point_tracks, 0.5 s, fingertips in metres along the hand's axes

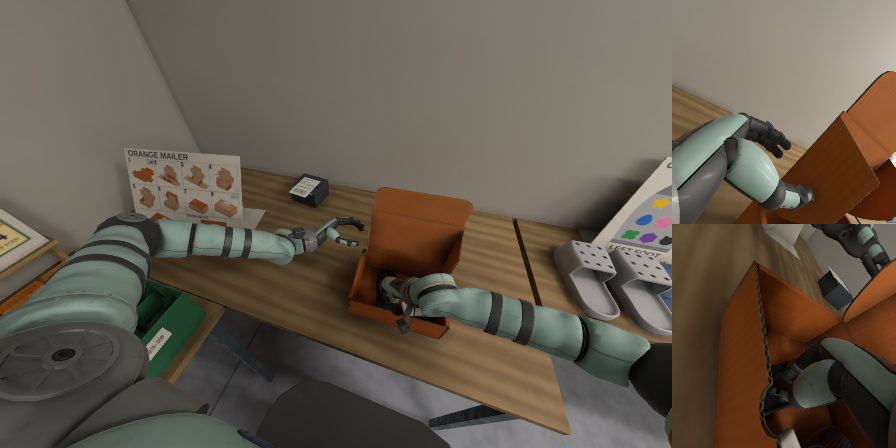R 141 209 612, 3 71 71, -50 -60 62, 0, tips 11 42 101, 17 37 103, 3 39 103. L 58 27 598, 95 25 -16, -30 69 -66, 46, tips 13 -9 104, 19 -67 105, 4 -67 104. Base. Camera 1426, -2 -70 -71
0: (393.5, 275.7, 0.528)
1: (389.0, 302.5, 0.606)
2: (384.3, 296.6, 0.619)
3 thumb: (0.011, 0.042, 0.101)
4 index: (0.017, 0.037, 0.103)
5 middle: (0.003, 0.039, 0.103)
10: (314.4, 221.8, 0.618)
11: (353.6, 242.3, 0.576)
12: (359.3, 224.6, 0.620)
13 thumb: (0.013, -0.009, 0.104)
14 index: (0.019, -0.067, 0.105)
15 middle: (0.004, -0.067, 0.104)
base: (0.000, 0.000, 0.000)

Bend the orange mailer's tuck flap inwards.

0: (393.6, 277.1, 0.531)
1: (389.2, 303.8, 0.609)
2: (384.5, 297.8, 0.622)
3 thumb: (0.017, 0.068, 0.084)
4 index: (0.015, 0.021, 0.093)
5 middle: (0.005, 0.030, 0.097)
10: (306.0, 220.9, 0.622)
11: (344.6, 240.4, 0.583)
12: (350.4, 224.6, 0.622)
13 thumb: (0.013, -0.013, 0.104)
14 index: (0.018, -0.066, 0.105)
15 middle: (0.003, -0.065, 0.105)
